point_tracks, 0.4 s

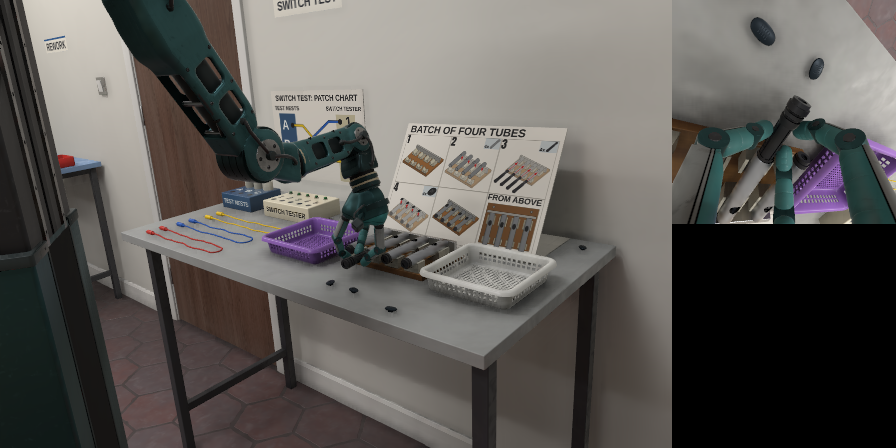R 45 66 1193, -14 86 48, -71 -43 56, 23, tips 0 -22 152, 17 10 151, -16 9 151. Base. Camera 458, -8 -95 -29
0: (365.6, 204.3, 1.135)
1: (363.6, 258.5, 1.180)
2: (348.7, 249.1, 1.205)
3: (0.000, -0.022, 0.152)
4: (0.017, 0.010, 0.151)
5: (-0.016, 0.009, 0.151)
base: (0.000, 0.000, 0.000)

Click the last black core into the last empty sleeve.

0: (365.9, 204.2, 1.135)
1: (363.9, 258.6, 1.181)
2: (348.3, 248.7, 1.206)
3: (0.000, -0.023, 0.153)
4: (0.018, 0.010, 0.151)
5: (-0.017, 0.010, 0.151)
